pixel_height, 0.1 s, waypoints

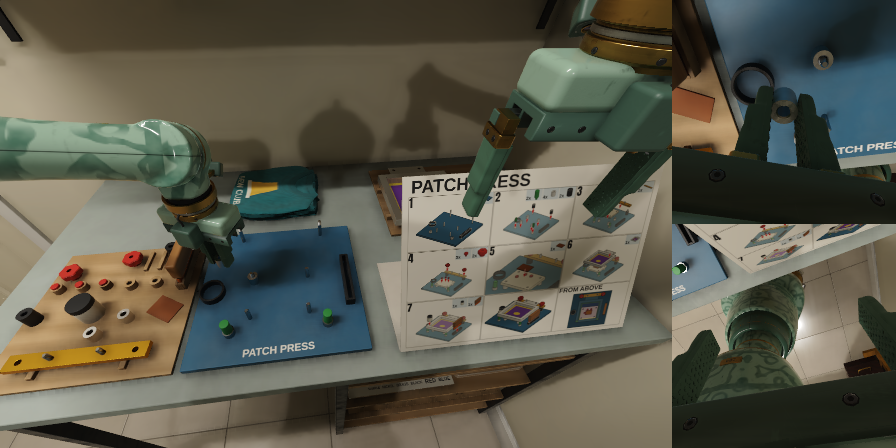R 192 165 196, 1 100 0, 100 -1 -1, 110. L -208 383 299, -1 100 0, 96 1 -27, 19. Base. Camera 490, 0 71 71, 100 0 0

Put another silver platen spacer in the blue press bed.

R535201324500501501500 L263252104500500500494 B500500500
